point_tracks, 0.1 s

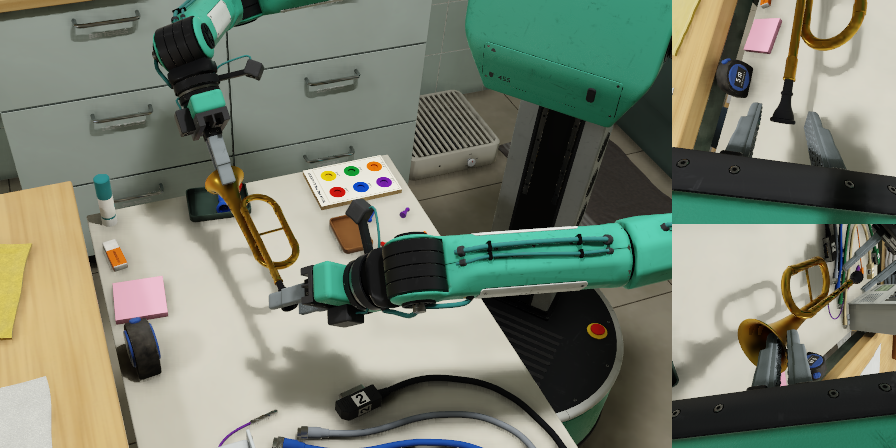R -165 -71 1251, 31 95 -1, 25 -9 -96, 7. L -58 105 1110, -72 25 65, 69 20 70, 44. Camera 963, 4 -73 -68
0: (200.7, 99.8, 1.252)
1: (223.9, 177.2, 1.264)
2: (226.2, 174.5, 1.238)
10: (358.1, 284.3, 1.033)
11: (308.5, 305.3, 1.133)
12: (273.6, 299.0, 1.088)

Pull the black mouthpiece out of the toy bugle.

0: (200.8, 99.7, 1.252)
1: (224.2, 176.7, 1.260)
2: (225.9, 174.7, 1.241)
10: (357.8, 284.1, 1.032)
11: (297.5, 303.2, 1.118)
12: (284.5, 300.8, 1.101)
